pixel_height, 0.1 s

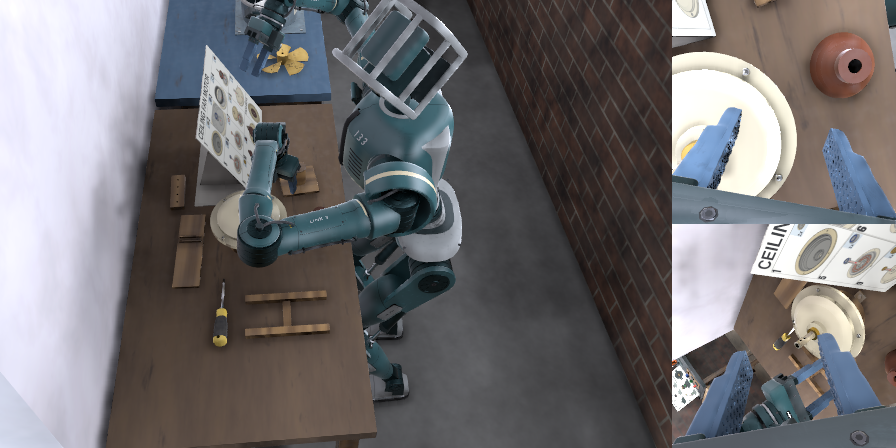R -194 982 1348, -40 71 -58, 41 71 58, 50. L -111 1174 1121, 8 98 20, 92 1 -39, 62. Base. Camera 1371, 2 76 64, 100 -3 0

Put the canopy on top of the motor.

R250068389 L296188168500517500500 B500500500
